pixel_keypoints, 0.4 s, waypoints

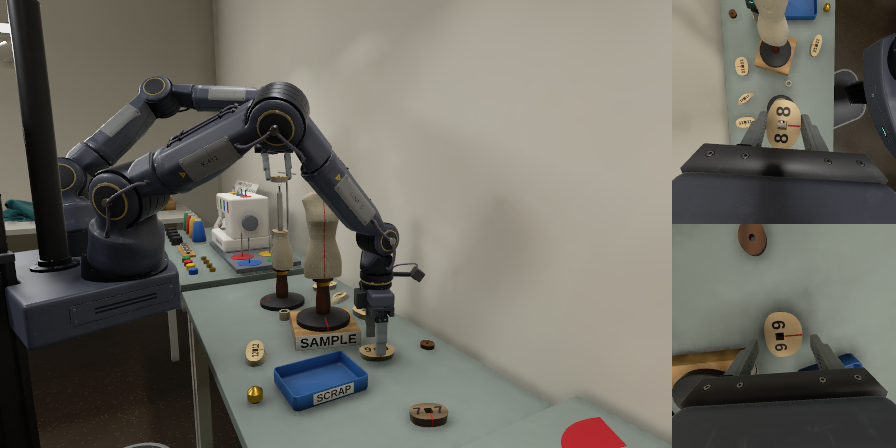R 84 247 858, 0 99 17, 16 17 -97, 75. L -159 -135 1113, 13 98 -15, -93 7 -36, 47. Base. Camera 429, 0 -99 -17

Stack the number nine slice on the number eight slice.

R539608505 L438383506432445507453444504 B500500500
